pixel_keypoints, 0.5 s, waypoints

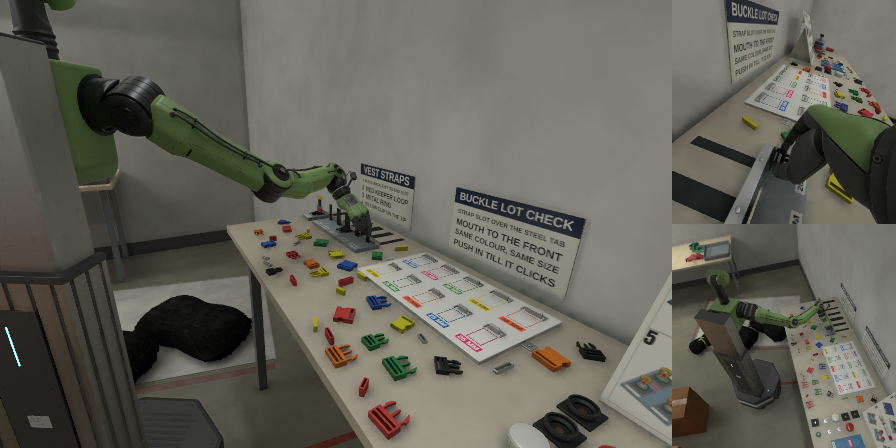R 99 24 1121, 28 85 44, 46 28 -84, 12, tips 15 29 124, 15 65 124, 6 45 62, -10 43 56. Base. Camera 439, 1 -95 -32

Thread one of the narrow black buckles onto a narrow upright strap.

R519477507526520504529523513t501508498i501492499m500500500r500500500 B500500500
